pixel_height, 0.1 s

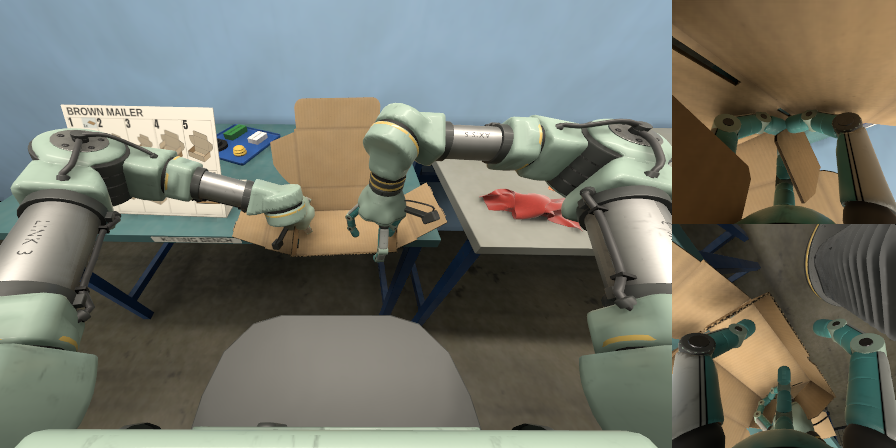R 87 394 317, 0 100 0, -85 0 -53, 74, tips 0 -45 147, 39 23 147, -39 23 147. L -103 477 469, -1 78 62, -100 2 -4, 0, tips 0 10 132, 4 -3 131, -5 -3 132. Base. Head 0 47. Camera 491, 0 73 68, 100 0 0

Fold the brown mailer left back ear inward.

R399224138500513500501t500499500i501499500m500499500 L300219000503499502516t500481485i480511477m524513475 B500500500
